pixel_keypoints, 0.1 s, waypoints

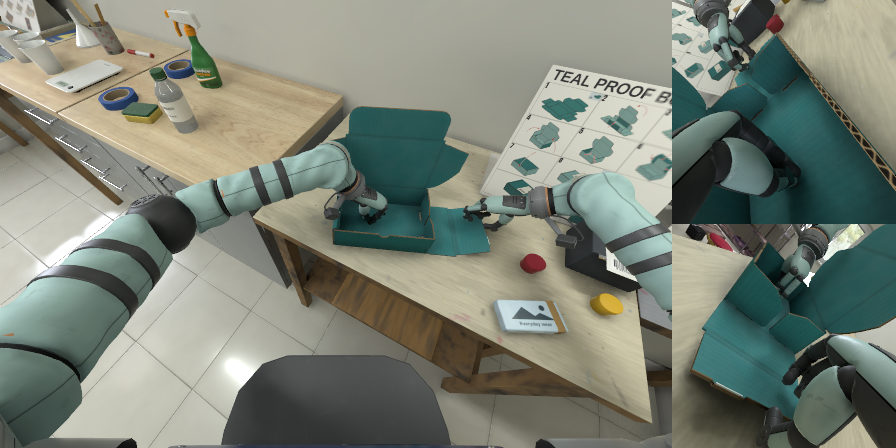R 330 -1 580, -19 47 86, -89 -45 5, 15, tips 13 19 92, 14 57 91, 5 37 62. L 83 -7 596, -1 55 83, -100 5 -4, 0, tips 9 -37 104, 15 -41 104, 4 -43 105. Base. Head 0 48. Camera 503, 0 -56 -83

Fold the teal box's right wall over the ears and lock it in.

R680451488642499491632491490t503504498m500500499 L539451522528498518536498518t507479491i502511495m500506497 B500500500 E504499
